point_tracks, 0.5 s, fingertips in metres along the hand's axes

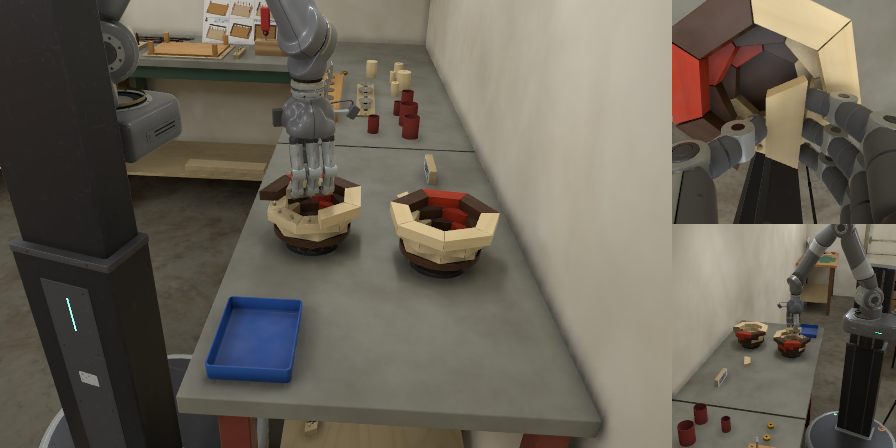R -57 -84 1066, -3 86 50, 27 49 -83, 28, tips 0 -27 175, 30 25 178, 0 25 178, -30 25 178. Base. Camera 610, 3 -87 -49
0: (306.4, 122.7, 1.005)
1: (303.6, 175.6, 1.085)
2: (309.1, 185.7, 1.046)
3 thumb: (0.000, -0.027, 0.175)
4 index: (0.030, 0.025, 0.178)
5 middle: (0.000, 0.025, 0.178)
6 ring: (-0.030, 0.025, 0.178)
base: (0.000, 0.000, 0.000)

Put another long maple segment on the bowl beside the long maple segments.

0: (297.5, 132.3, 0.958)
1: (300.6, 188.8, 1.031)
2: (295.1, 196.1, 1.004)
3 thumb: (0.000, -0.001, 0.164)
4 index: (0.030, 0.010, 0.173)
5 middle: (0.000, 0.010, 0.173)
6 ring: (-0.030, 0.010, 0.173)
